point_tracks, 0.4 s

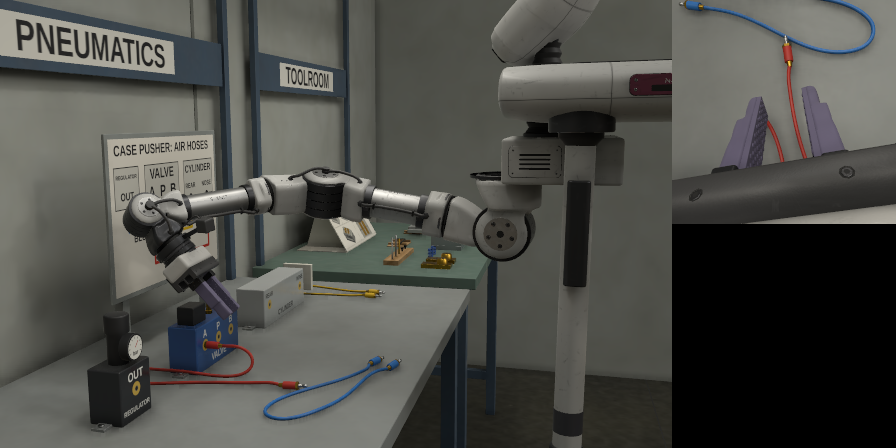R -192 150 1288, 67 74 -2, -18 14 -97, 31. Base. Camera 468, -1 -99 -14
0: (181.8, 257.3, 1.291)
1: (231.3, 304.1, 1.313)
2: (221.9, 311.3, 1.264)
base: (0.000, 0.000, 0.000)

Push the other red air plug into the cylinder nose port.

0: (187.1, 264.9, 1.284)
1: (236.7, 311.0, 1.313)
2: (229.6, 318.5, 1.263)
